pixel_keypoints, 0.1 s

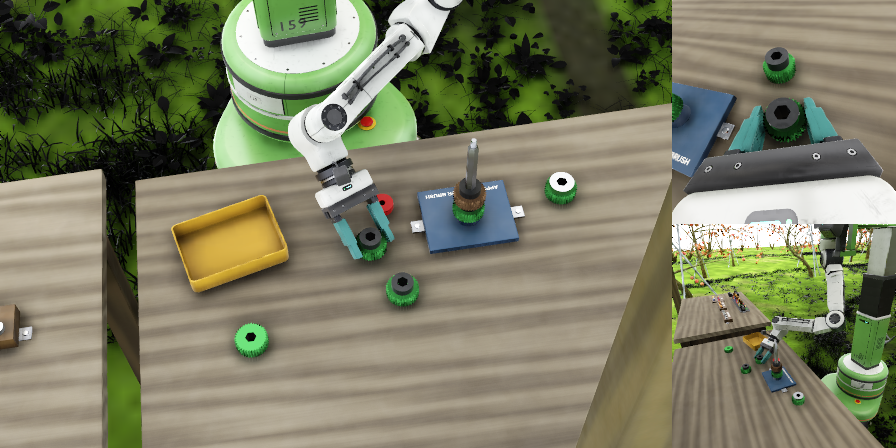R 62 34 1775, 45 89 6, -86 45 -24, 55. Base. Camera 1522, -6 -56 -83

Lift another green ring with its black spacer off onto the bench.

R504441504550519504518544505 B500500500
